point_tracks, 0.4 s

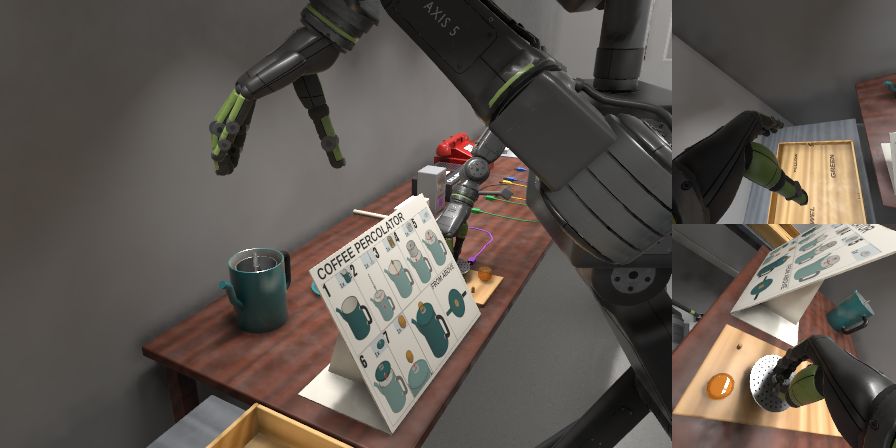R 283 87 1333, 3 92 38, -71 29 -64, 10, tips 15 32 125, 25 57 126, 7 57 125, -10 42 59, -22 40 53. L -58 -71 588, 4 92 38, 100 -1 -7, 96, tips 15 12 123, 21 -106 124, 4 -106 125, -13 -107 122, -28 -104 102. Base. Camera 1441, -3 -92 -38
0: (452.6, 213.0, 1.287)
1: (453.4, 256.3, 1.343)
2: (446.4, 260.3, 1.324)
3: (0.015, 0.032, 0.125)
4: (0.025, 0.057, 0.126)
5: (0.007, 0.057, 0.125)
6: (-0.010, 0.042, 0.059)
7: (-0.022, 0.040, 0.053)
10: (272.6, 41.3, 0.542)
11: (334.8, 156.6, 0.584)
12: (229.0, 158.6, 0.592)
13: (0.015, 0.012, 0.123)
14: (0.021, -0.106, 0.124)
15: (0.004, -0.106, 0.125)
16: (-0.013, -0.107, 0.122)
17: (-0.028, -0.104, 0.102)
base: (0.000, 0.000, 0.000)

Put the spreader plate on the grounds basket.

0: (423.4, 188.3, 1.282)
1: (424.4, 233.5, 1.334)
2: (419.1, 235.8, 1.322)
3: (0.016, 0.038, 0.123)
4: (0.023, 0.052, 0.125)
5: (0.006, 0.055, 0.124)
6: (-0.011, 0.042, 0.059)
7: (-0.021, 0.040, 0.054)
10: (272.8, 41.2, 0.542)
11: (335.0, 156.5, 0.584)
12: (229.2, 158.5, 0.592)
